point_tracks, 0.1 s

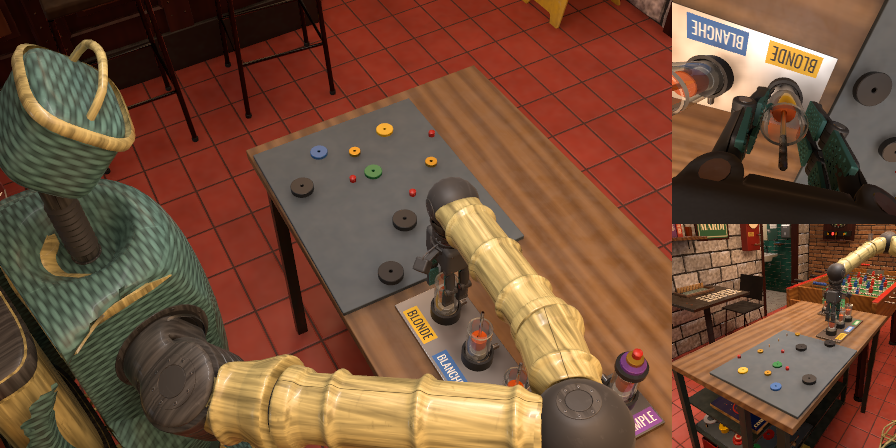R 210 114 1430, 7 65 76, -43 -67 61, 44. Base. Camera 2124, -7 -65 -76
0: (448.8, 243.6, 1.339)
1: (454.9, 295.4, 1.411)
2: (437.5, 271.3, 1.449)
base: (0.000, 0.000, 0.000)

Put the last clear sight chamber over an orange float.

0: (449.0, 245.6, 1.342)
1: (453.9, 295.6, 1.417)
2: (438.8, 274.6, 1.451)
